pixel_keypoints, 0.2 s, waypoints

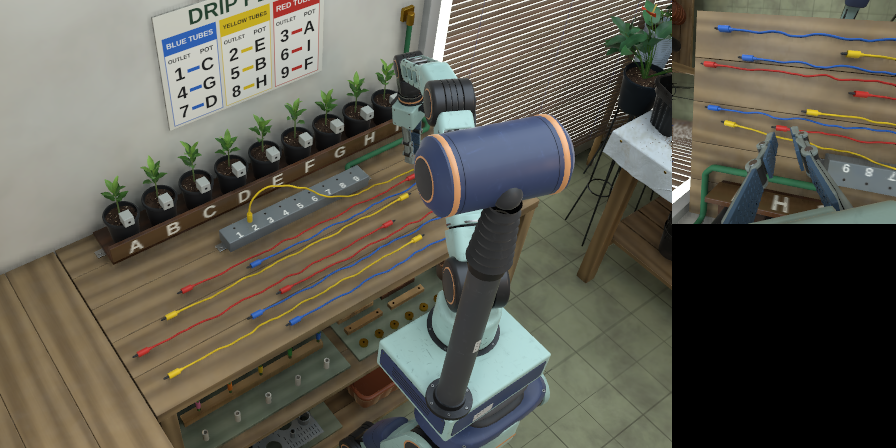R 206 -192 2053, 10 67 73, -53 66 -53, 26. Base. Camera 1486, 4 -68 -73

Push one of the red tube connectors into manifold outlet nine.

R570344502578385503572403502 B500500500
